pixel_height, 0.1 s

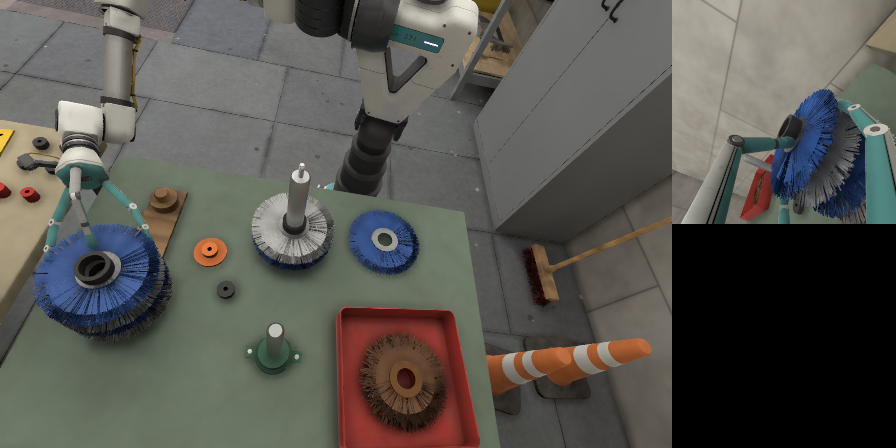R -340 601 287, 38 6 -92, -2 100 5, 124, tips 0 12 191, 83 48 199, -84 49 200. Base. Camera 782, 15 84 52, 99 -17 0

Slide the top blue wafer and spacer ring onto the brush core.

R090244181500500500499t500500500i500500501m500500500 B500500500
